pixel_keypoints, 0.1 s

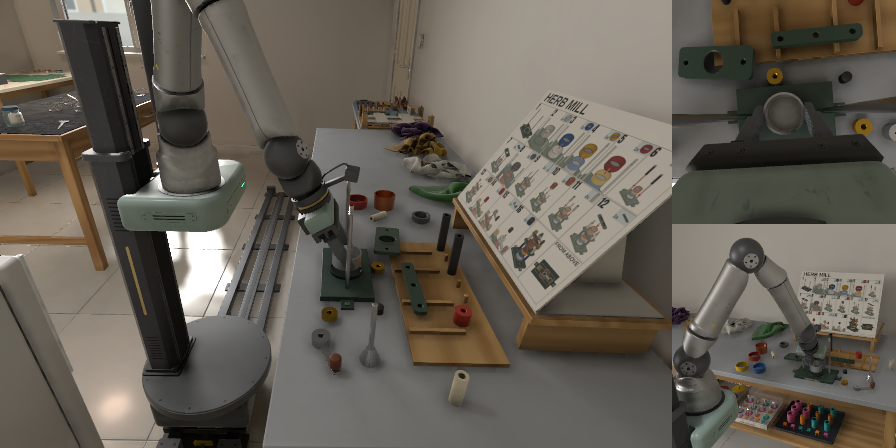R 21 56 718, 47 77 42, 1 47 -88, 57. Base. Camera 1240, 3 -88 -47

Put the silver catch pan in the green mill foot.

R480472503509530497510558509
